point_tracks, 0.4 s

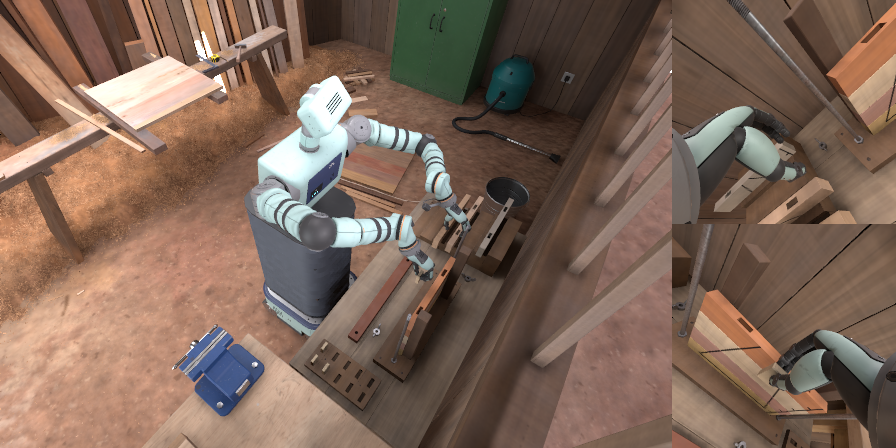R 269 160 1176, -1 64 77, 80 46 -38, 6, tips 12 30 105, 17 49 105, 4 49 105. L 430 24 1339, 7 67 74, -81 -39 44, 41, tips 13 -13 104, 18 -66 105, 4 -66 105. Base. Camera 1286, 0 -64 -77
0: (426.9, 251.3, 1.084)
1: (415.8, 271.1, 1.181)
2: (423.1, 275.3, 1.171)
3: (0.012, 0.030, 0.105)
4: (0.017, 0.049, 0.105)
5: (0.004, 0.049, 0.105)
10: (459.4, 206.3, 1.251)
11: (445.7, 226.4, 1.352)
12: (461.6, 233.1, 1.326)
13: (0.013, -0.013, 0.104)
14: (0.018, -0.066, 0.105)
15: (0.004, -0.066, 0.105)
base: (0.000, 0.000, 0.000)

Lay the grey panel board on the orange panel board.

0: (451.5, 239.1, 1.087)
1: (439.5, 260.3, 1.183)
2: (445.2, 263.4, 1.175)
3: (0.012, 0.038, 0.102)
4: (0.017, 0.044, 0.103)
5: (0.004, 0.046, 0.103)
10: (481.5, 198.6, 1.291)
11: (466.9, 218.8, 1.392)
12: (482.8, 225.1, 1.364)
15: (0.004, -0.067, 0.105)
